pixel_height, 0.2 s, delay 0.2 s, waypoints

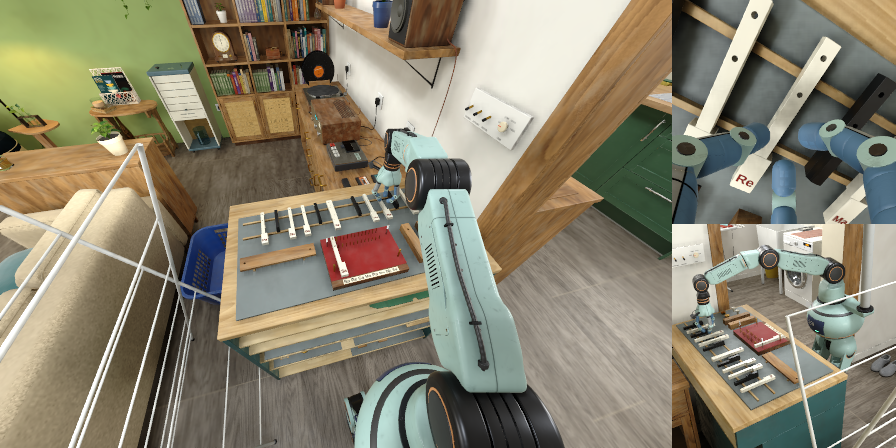R 201 623 692, 0 100 0, 97 0 26, 24, tips 0 -20 147, 17 10 147, -17 10 147. Base. Head -14 49. Camera 687, 0 75 66, 100 0 0

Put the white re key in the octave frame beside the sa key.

R383202034500500500504t500498500i502501500m498501500 B500500500
